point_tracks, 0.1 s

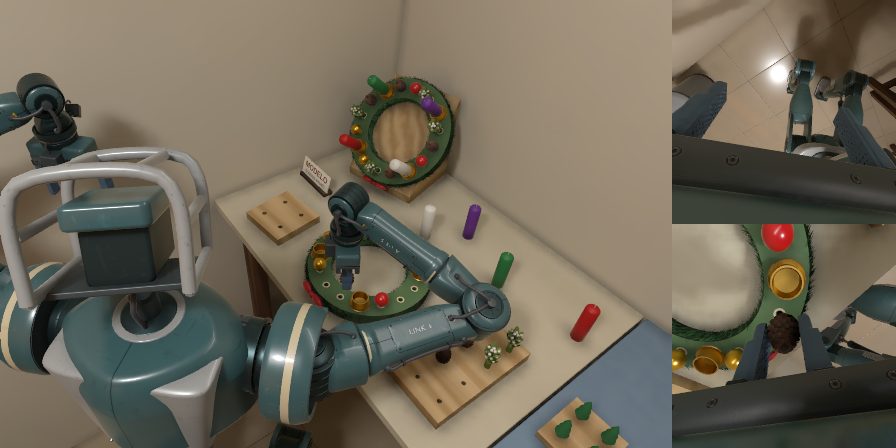R 23 114 1058, 0 74 68, 0 68 -74, 29. L -502 -64 977, -2 73 68, 98 14 -12, 110. Base. Camera 1716, 2 -73 -68
0: (346.8, 236.0, 0.977)
1: (345.5, 267.8, 1.076)
2: (345.8, 285.3, 1.040)
10: (58.8, 139.1, 0.895)
11: (111.3, 195.0, 0.969)
12: (50.6, 186.1, 0.985)
base: (0.000, 0.000, 0.000)

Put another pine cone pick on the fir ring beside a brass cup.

0: (340.8, 240.8, 0.999)
1: (339.6, 271.6, 1.098)
2: (339.7, 288.0, 1.064)
